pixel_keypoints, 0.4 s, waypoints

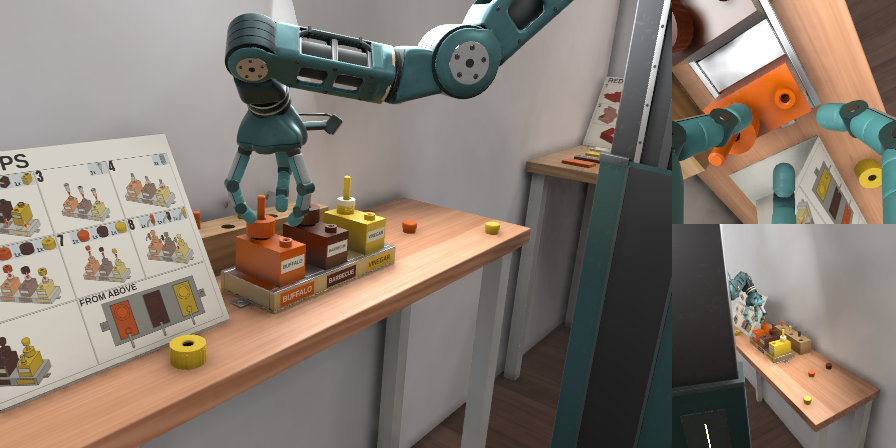R -88 -19 896, 0 94 34, -17 33 -93, 55, tips 0 -36 152, 31 18 152, -31 18 152. Base. Camera 397, 4 -95 -30

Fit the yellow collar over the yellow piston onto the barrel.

R466475407466588413462624398t500500500i499500500m499500500
